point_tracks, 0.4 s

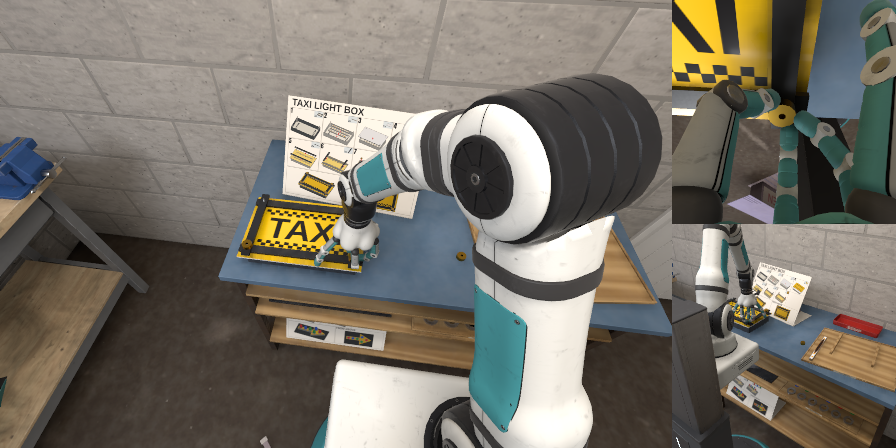R 46 77 826, 0 60 80, 52 69 -51, 22, tips 0 -19 146, 89 -29 145, 11 13 145, -8 19 147, -89 -29 145. Base. Head 8 53. Camera 796, 0 -60 -80
0: (355.6, 225.7, 0.729)
1: (348.6, 247.6, 0.836)
2: (357.8, 259.8, 0.815)
3: (0.000, -0.019, 0.146)
4: (0.089, -0.029, 0.145)
5: (0.011, 0.013, 0.145)
6: (-0.008, 0.019, 0.147)
7: (-0.089, -0.029, 0.145)
base: (0.000, 0.000, 0.000)
head: (0.140, 0.926)

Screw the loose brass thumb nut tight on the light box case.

0: (355.1, 226.1, 0.730)
1: (346.3, 245.8, 0.841)
2: (359.0, 262.6, 0.811)
3: (0.000, -0.028, 0.146)
4: (0.104, -0.034, 0.136)
5: (0.015, 0.022, 0.145)
6: (-0.015, 0.023, 0.146)
7: (-0.104, -0.034, 0.137)
base: (0.000, 0.000, -0.001)
head: (0.138, 0.926)
